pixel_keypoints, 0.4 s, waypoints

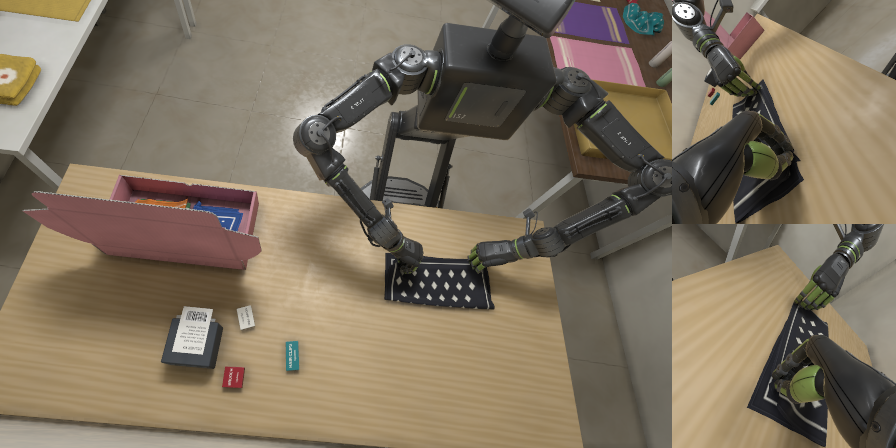R 208 110 1145, -10 49 87, 99 11 5, 0, tips 13 39 125, 24 50 126, 4 52 126, -12 47 122, -28 49 109. L 448 115 1169, -11 48 87, 99 13 5, 0, tips 16 -45 122, 21 -57 125, 5 -53 124, -12 -51 122, -27 -53 109. Base. Camera 1082, 10 -42 -90

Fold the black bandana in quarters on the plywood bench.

R574522507560548507567549506t504522491i497488495m501492496r500500500l500500500 L657533501643558501634556501t501488495i499510497m500503499r500500500l500500500 B500501500
